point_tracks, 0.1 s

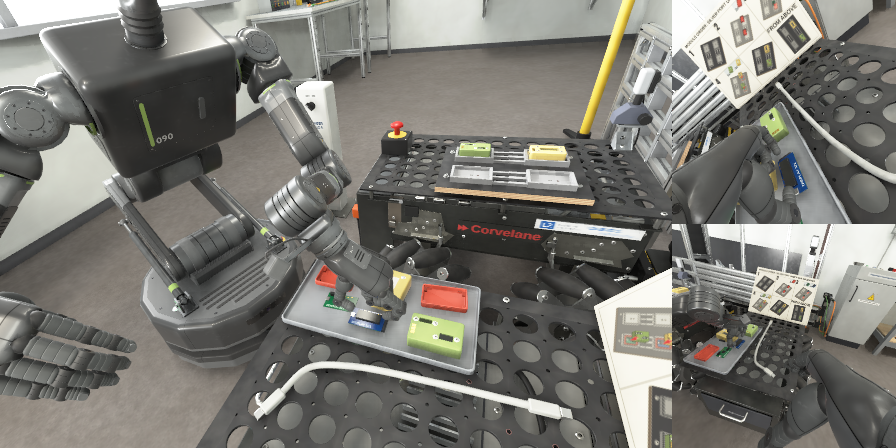R -282 131 376, 36 45 81, 88 11 -46, 96, tips 15 -12 123, 21 106 124, 4 106 125, -13 107 122, -28 104 102. L 55 153 546, 12 80 59, -92 -14 38, 30, tips 16 -16 107, 16 -78 108, 6 -43 74, -10 -40 66, -22 -39 60. Base. Camera 473, -12 -80 -59
0: (-45.2, 312.2, 0.279)
1: (66.0, 323.3, 0.403)
2: (120.4, 350.5, 0.350)
3: (0.015, -0.012, 0.123)
4: (0.021, 0.106, 0.124)
5: (0.004, 0.106, 0.125)
6: (-0.013, 0.107, 0.122)
7: (-0.028, 0.104, 0.102)
10: (362.4, 261.9, 0.475)
11: (353.6, 310.4, 0.556)
12: (382.1, 317.6, 0.537)
13: (0.016, -0.016, 0.107)
14: (0.016, -0.078, 0.108)
15: (0.006, -0.043, 0.074)
16: (-0.010, -0.040, 0.066)
17: (-0.022, -0.039, 0.060)
base: (0.000, 0.000, 0.000)

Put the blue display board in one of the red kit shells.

0: (-45.4, 311.9, 0.279)
1: (65.9, 323.2, 0.403)
2: (120.2, 350.3, 0.350)
10: (362.5, 266.9, 0.482)
11: (354.0, 314.2, 0.562)
12: (382.1, 321.4, 0.543)
16: (-0.010, -0.039, 0.065)
17: (-0.021, -0.039, 0.060)
